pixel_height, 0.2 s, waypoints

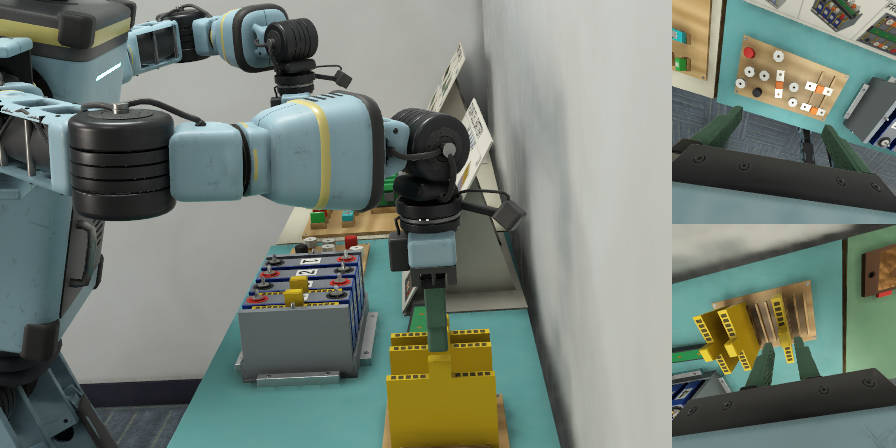R 74 420 1066, 0 100 0, -8 0 -100, 28. L -90 367 1806, 0 100 1, 1 1 -100, 110. Base. Camera 572, -2 26 97, 100 9 0

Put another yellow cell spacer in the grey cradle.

R438346137500501500500 L302159205
